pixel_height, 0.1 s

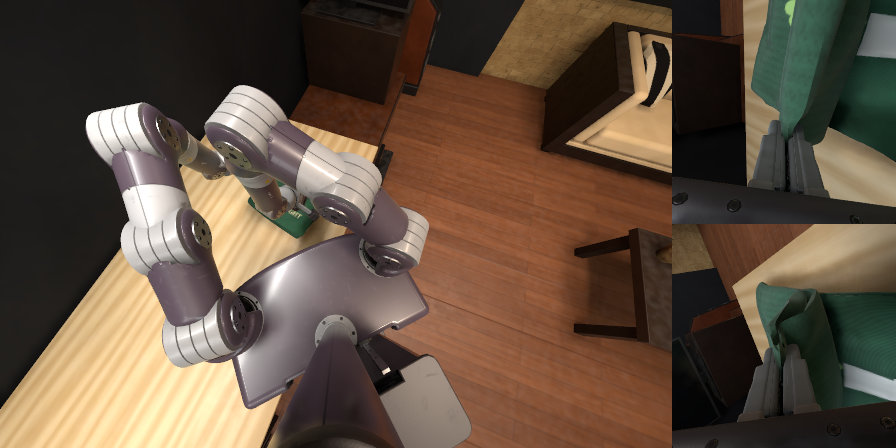R -76 670 387, 39 68 62, -38 73 -57, 8. L -253 671 504, 39 69 61, -38 73 -57, 7. Base. Camera 836, 0 94 35, 100 0 0

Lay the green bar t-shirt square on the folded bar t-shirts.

R310192151497500502496 L263164149497500502496 B500500500
